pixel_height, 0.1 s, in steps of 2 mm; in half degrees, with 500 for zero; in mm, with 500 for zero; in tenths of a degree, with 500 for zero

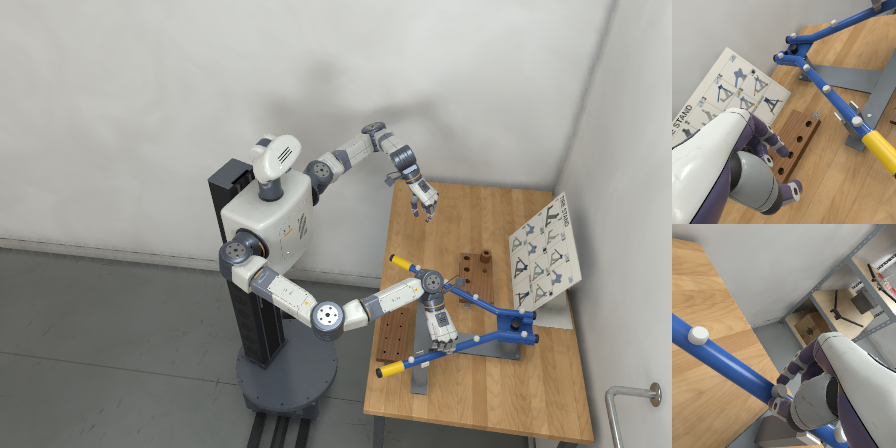R 290 1465 961, 1 100 -8, 36 -8 -93, 5, tips 14 33 124, 16 62 125, 7 45 63, -10 43 56, -22 42 51. L 262 1341 1412, 0 100 0, -77 0 64, 16, tips 15 -25 124, 15 -69 125, 6 -43 74, -10 -41 66, -22 -39 59. Base. Camera 2425, -2 70 72, 100 3 0

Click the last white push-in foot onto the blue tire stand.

R444347480500500500505t500496500i499505500m500500500r500500500l500500500 L421215542500500500499t500501500i500500500m500499500r500500500l500500500 B500500500
